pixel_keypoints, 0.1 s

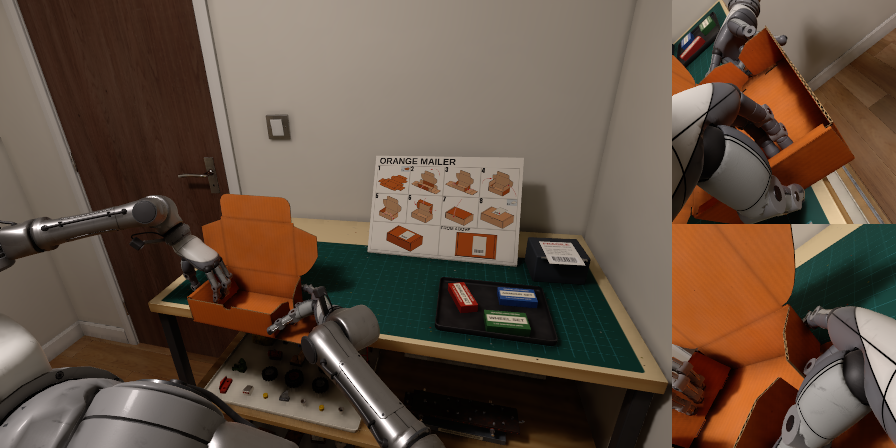R -125 201 888, -90 25 35, 27 -30 91, 99, tips 8 -20 128, 23 147 113, 6 43 69, -11 40 108. L -324 174 956, 4 90 43, -94 -12 33, 36, tips 16 -33 134, 25 -84 136, 7 -86 135, -12 -80 131. Base. Camera 1419, -7 -91 -41

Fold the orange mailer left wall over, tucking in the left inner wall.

R492621507437650514454618498t501505502i500499501m501500500r500502501 L363540502362600501379606504t500499500i500501500r501500500 B500500500
